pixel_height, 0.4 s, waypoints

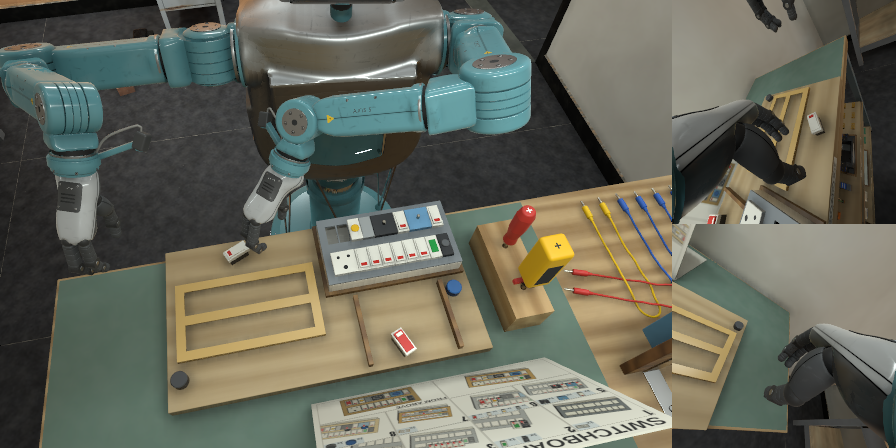R -356 660 355, 0 100 0, -17 0 -99, 44, tips 15 17 124, 21 76 126, 5 76 125. L -118 740 439, 1 100 1, 56 -1 83, 54, tips 15 -12 124, 21 -82 125, 4 -81 126. Camera 854, 0 86 52, 100 0 0

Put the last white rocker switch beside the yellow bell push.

R106247193500500500501t500500500i500499500m500500500 L231238095499537501499t500501500i500501500m500500500
